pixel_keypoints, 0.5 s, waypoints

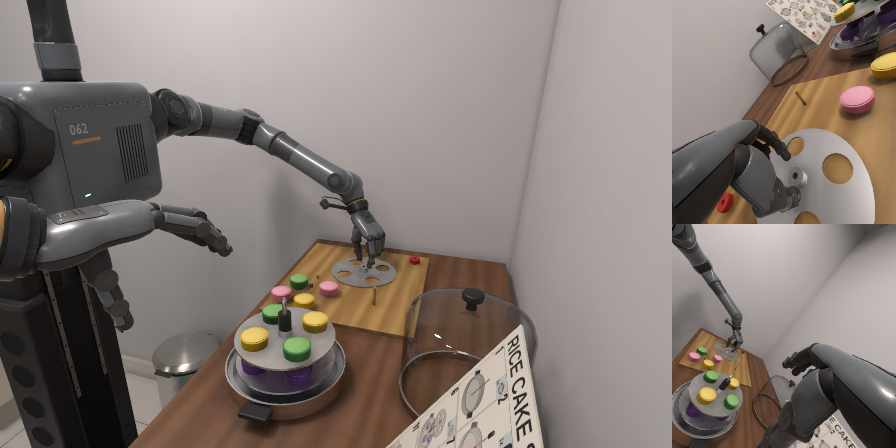R -186 58 440, 34 68 65, 61 -68 41, 96, tips 17 -13 122, 29 106 123, 6 107 125, -18 107 121. L 85 100 1135, 0 94 35, -60 -28 75, 22, tips 17 -20 123, 26 -73 125, 6 -44 75, -13 -40 66. Base. Camera 544, 1 -94 -35

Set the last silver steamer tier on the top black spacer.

R251460501 L529501506522555508534565503t500500500i500500500m500500499r500500500 B500500500
